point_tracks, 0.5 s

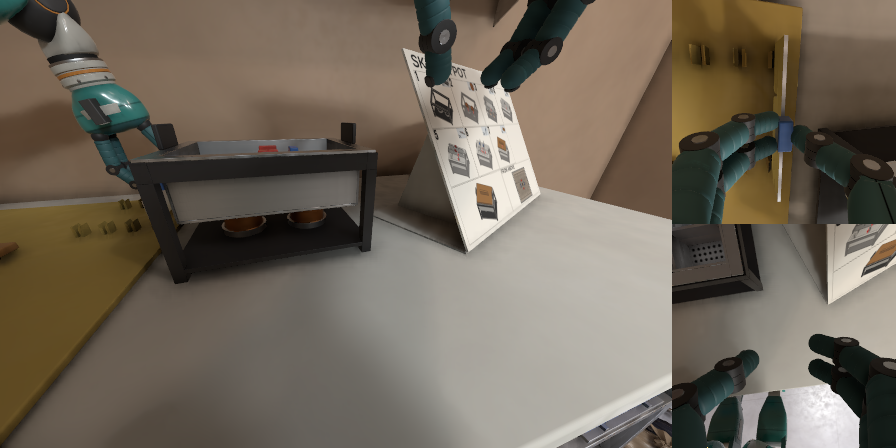R 107 -123 172, -4 80 60, 98 -8 17, 40, tips 0 -29 145, 12 28 147, -12 28 147. L -319 -79 405, 21 81 55, 94 -32 11, 8, tips 0 13 145, 12 -12 146, -12 -12 146. Base. Camera 178, 0 -90 -43
0: (583.5, -267.5, 0.100)
1: (438.9, 60.9, 0.167)
2: (507.5, 64.0, 0.177)
3: (0.000, -0.029, 0.145)
4: (0.012, 0.028, 0.147)
5: (-0.012, 0.028, 0.147)
10: (107.2, 106.6, 0.338)
11: (166.4, 176.9, 0.406)
12: (150.5, 181.5, 0.403)
13: (0.000, 0.013, 0.145)
14: (0.012, -0.012, 0.146)
15: (-0.012, -0.012, 0.146)
base: (0.000, 0.000, 0.000)

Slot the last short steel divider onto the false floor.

0: (585.2, -270.0, 0.100)
1: (439.5, 60.4, 0.166)
2: (508.2, 63.6, 0.176)
4: (0.012, 0.028, 0.146)
10: (80.7, 17.5, 0.290)
11: (148.9, 115.4, 0.358)
12: (135.7, 118.5, 0.355)
13: (0.000, 0.002, 0.140)
14: (0.012, -0.003, 0.142)
15: (-0.012, -0.004, 0.143)
